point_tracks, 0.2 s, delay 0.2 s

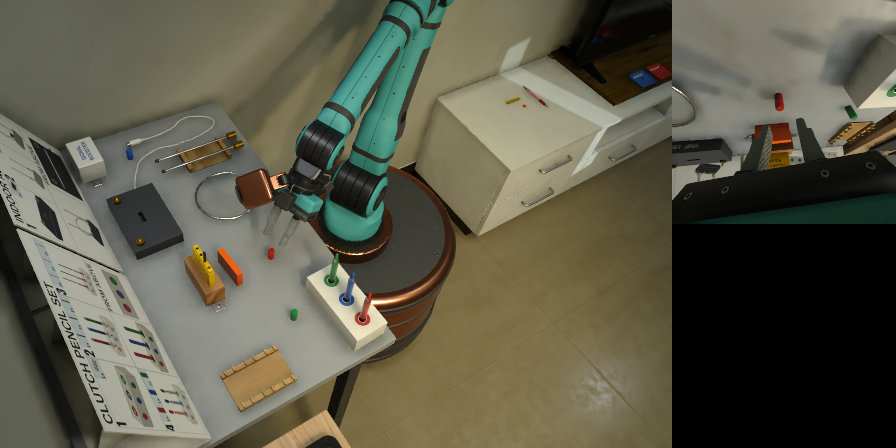R -130 24 1340, -44 83 35, 78 54 -31, 34. Camera 1152, 12 -61 -78
0: (298.3, 187.5, 1.298)
1: (266.1, 227.3, 1.349)
2: (284.7, 241.0, 1.332)

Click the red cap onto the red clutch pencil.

0: (298.1, 188.9, 1.301)
1: (265.9, 228.4, 1.353)
2: (284.4, 242.1, 1.336)
